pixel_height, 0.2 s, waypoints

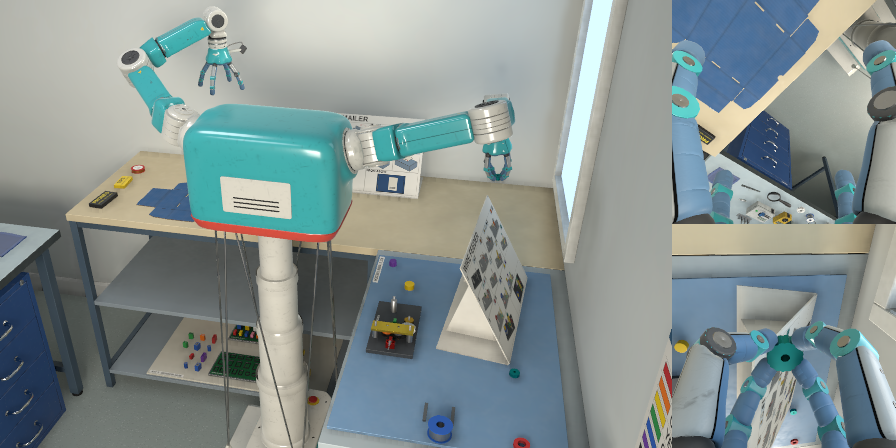R 478 853 1797, 13 99 -4, 54 -10 -84, 20, tips 0 -16 123, 17 0 123, 0 18 122, -17 0 123. L -380 689 2147, 0 100 0, 97 0 -24, 126, tips 0 73 123, 73 0 123, 0 -73 123, -73 0 123. Base. Camera 1175, 0 49 87, 100 0 0

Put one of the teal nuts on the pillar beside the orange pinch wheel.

R497174322501500500486t500510495i484500492m500485493r516500492 L220084486500500500500 B473500500
